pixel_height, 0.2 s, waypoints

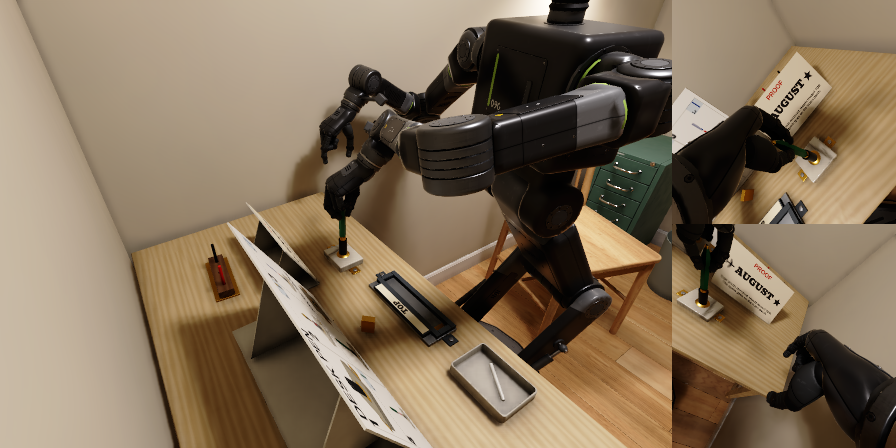R -10 460 1011, 0 100 0, -86 0 -52, 42, tips 15 8 124, 15 85 126, 6 44 74, -10 40 66, -22 39 60. L 3 487 753, 0 100 0, 98 0 20, 6, tips 16 -36 125, 23 -57 125, 6 -57 126, -10 -40 60, -21 -39 54. Base. Camera 633, -2 57 82, 100 3 0

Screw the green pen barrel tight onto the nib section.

R336155172500500500501t500500500i500500500m500500500r500500500l500500499 L342211145501561499494t499485495i499507498m500508497r500500498l500500499 B500500500
